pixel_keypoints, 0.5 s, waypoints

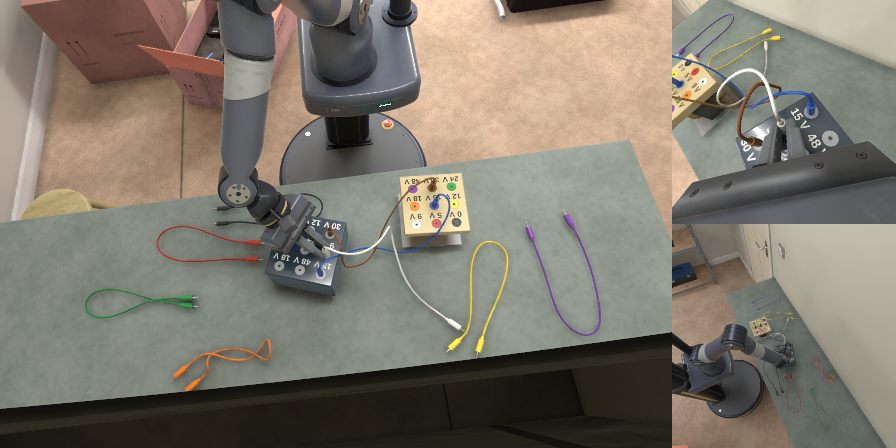R -31 51 897, 64 56 53, -49 83 -28, 10. Base. Camera 968, -8 -36 -93

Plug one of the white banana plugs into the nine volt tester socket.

R443485499489522502478549497 B500500500
